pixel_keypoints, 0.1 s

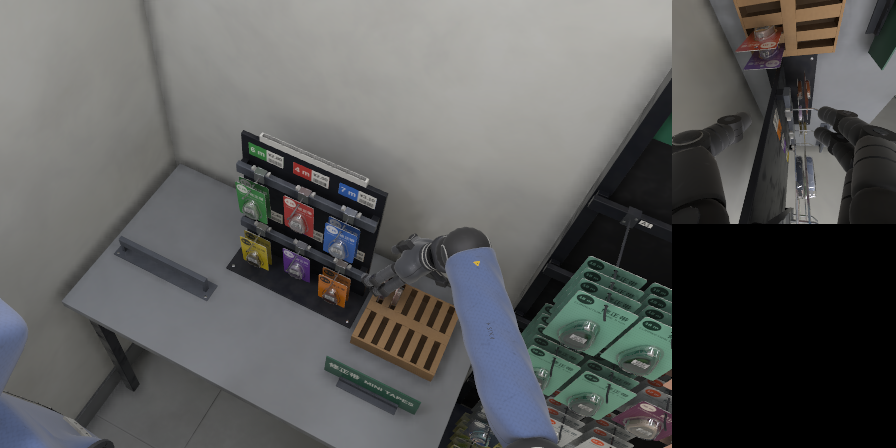R 115 97 1492, -46 16 87, -60 67 -44, 86, tips 0 -55 176, 15 54 178, -15 54 178. Base. Camera 1533, 8 -56 -82

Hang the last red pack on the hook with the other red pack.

R591551528569536526549590522t500501500i500500500m500500500 B500500500
